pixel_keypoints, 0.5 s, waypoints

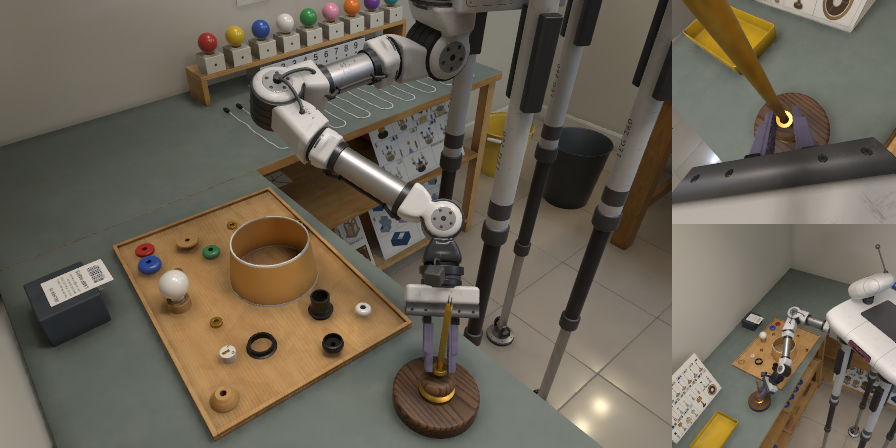R 161 217 810, -4 99 -14, -100 -3 9, 23. Base. Camera 762, -3 -79 -61

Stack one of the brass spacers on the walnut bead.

R603594504614711504590709503 B500500500
